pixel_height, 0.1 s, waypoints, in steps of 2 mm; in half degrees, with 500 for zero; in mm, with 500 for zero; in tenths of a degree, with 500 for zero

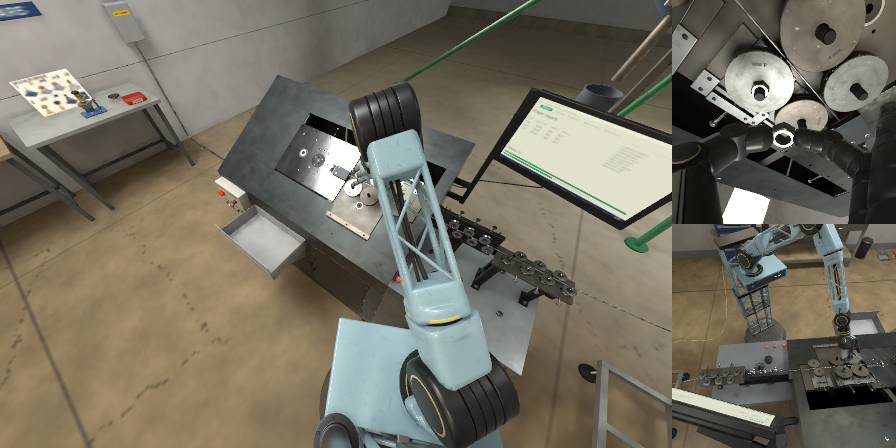R 185 756 905, 15 76 63, -96 28 -11, 19, tips 0 -23 158, 30 108 170, 0 19 159, -30 95 176. Base. Camera 1939, 0 80 61, 100 0 0

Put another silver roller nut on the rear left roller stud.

R365167592500499500485t500505498i500500500m500492497 B500500500
